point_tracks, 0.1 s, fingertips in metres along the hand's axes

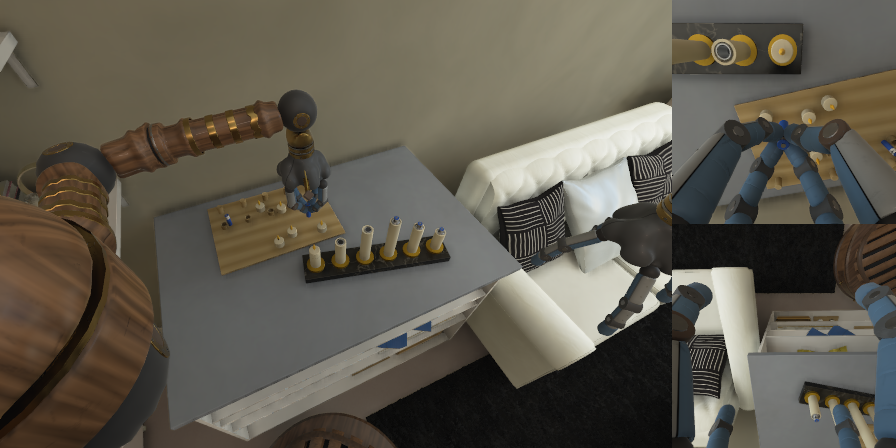R 520 103 599, 1 63 78, -93 -28 25, 195, tips 0 -110 179, 109 0 179, 0 109 179, -109 0 179. L -79 -53 844, 0 63 77, -57 63 -52, 8, tips 0 13 178, 14 0 179, 0 -14 179, -13 0 178. Base. Head 22 50. Camera 806, 0 -64 -77
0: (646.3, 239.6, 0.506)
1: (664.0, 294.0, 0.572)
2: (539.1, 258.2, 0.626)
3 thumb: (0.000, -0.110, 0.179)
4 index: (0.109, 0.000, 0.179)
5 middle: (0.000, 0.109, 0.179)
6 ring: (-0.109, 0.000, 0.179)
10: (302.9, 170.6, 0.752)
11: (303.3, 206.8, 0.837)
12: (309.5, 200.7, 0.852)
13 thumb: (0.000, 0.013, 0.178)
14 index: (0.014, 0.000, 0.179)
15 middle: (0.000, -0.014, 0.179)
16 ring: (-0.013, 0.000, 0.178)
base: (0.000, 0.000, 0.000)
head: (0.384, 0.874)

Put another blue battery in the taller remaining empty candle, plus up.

0: (646.5, 239.6, 0.506)
1: (663.9, 294.0, 0.573)
2: (539.2, 258.2, 0.626)
10: (320.8, 169.9, 0.729)
11: (320.3, 206.4, 0.816)
12: (324.7, 202.0, 0.826)
13 thumb: (0.000, 0.003, 0.171)
14 index: (-0.003, 0.000, 0.168)
15 middle: (0.000, 0.003, 0.168)
16 ring: (0.003, 0.000, 0.168)
